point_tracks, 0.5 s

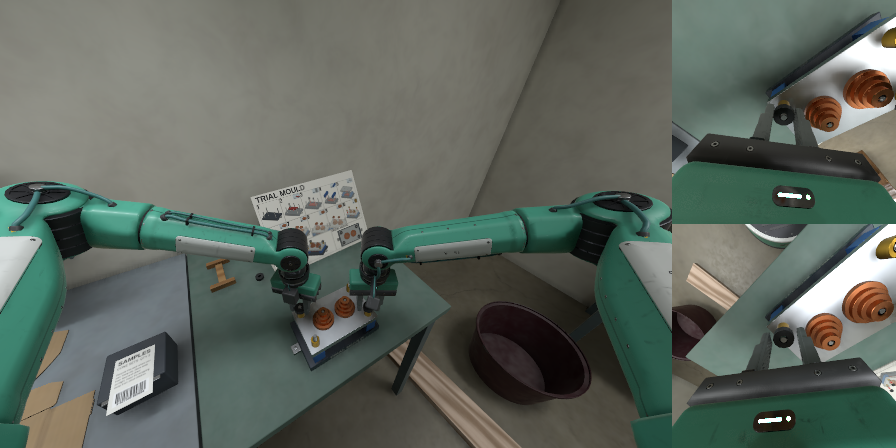R 87 217 599, -1 80 60, -100 -1 0, 37. L -96 222 597, 0 80 59, 97 15 -20, 29. Base. Camera 638, 0 -80 -59
0: (372.4, 274.5, 0.527)
1: (378.3, 304.4, 0.599)
2: (356.9, 304.3, 0.598)
10: (294.4, 276.3, 0.526)
11: (307.7, 308.2, 0.592)
12: (290.5, 304.0, 0.602)
base: (0.000, 0.000, 0.000)

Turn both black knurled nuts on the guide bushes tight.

0: (372.1, 274.3, 0.527)
1: (371.3, 303.6, 0.600)
2: (364.0, 304.9, 0.597)
10: (294.1, 276.6, 0.523)
11: (300.9, 309.4, 0.588)
12: (296.6, 304.2, 0.600)
